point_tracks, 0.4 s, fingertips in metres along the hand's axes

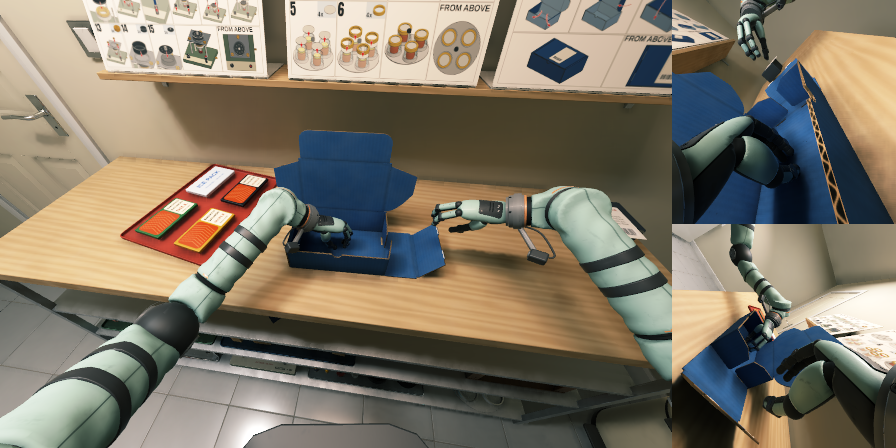R 240 2 537, -35 32 88, -88 -43 -19, 32, tips 12 17 104, 18 62 105, 3 61 105. L 8 55 639, 19 65 74, -95 31 -3, 13, tips 12 -27 104, 18 -53 106, 3 -53 105. Base. Head 0 39. Camera 513, 0 -70 -71
0: (494.2, 202.5, 0.431)
1: (453.2, 229.0, 0.542)
2: (434.4, 218.8, 0.532)
3 thumb: (0.012, 0.017, 0.104)
4 index: (0.018, 0.062, 0.105)
5 middle: (0.003, 0.061, 0.105)
10: (328.5, 213.1, 0.551)
11: (332.2, 246.1, 0.638)
12: (344.1, 242.2, 0.639)
13 thumb: (0.012, -0.027, 0.104)
14 index: (0.018, -0.053, 0.106)
15 middle: (0.003, -0.053, 0.105)
base: (0.000, 0.000, 0.000)
head: (-0.007, 0.673)

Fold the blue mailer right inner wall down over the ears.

0: (502.3, 209.8, 0.477)
1: (459.1, 242.0, 0.570)
2: (442.7, 229.4, 0.561)
10: (328.9, 216.4, 0.558)
11: (330.9, 249.3, 0.646)
12: (346.2, 244.2, 0.647)
13 thumb: (0.015, -0.017, 0.106)
14 index: (0.018, -0.052, 0.106)
15 middle: (0.003, -0.052, 0.105)
head: (-0.007, 0.674)
